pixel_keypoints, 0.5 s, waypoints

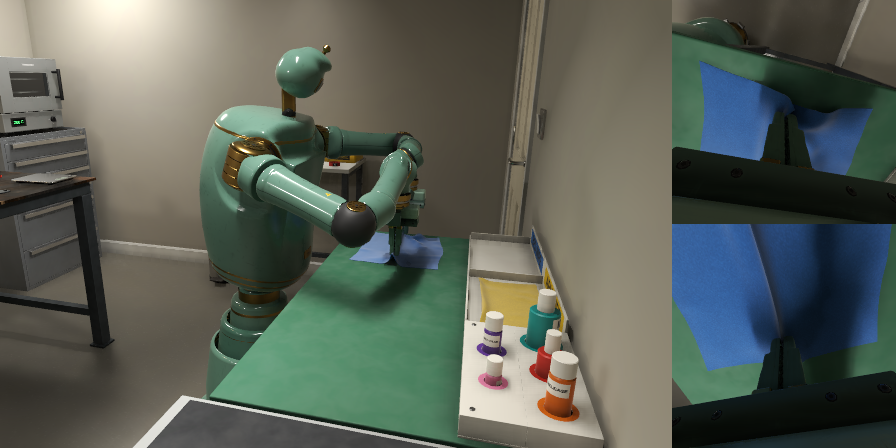R 152 68 1286, -1 96 28, 97 8 -25, 2. L 201 16 1466, -1 96 27, 97 8 -24, 2. Base. Camera 1316, 1 -96 -28

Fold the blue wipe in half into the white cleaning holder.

R560465498555532497561533498 L569442498569502499565501497 B500501500
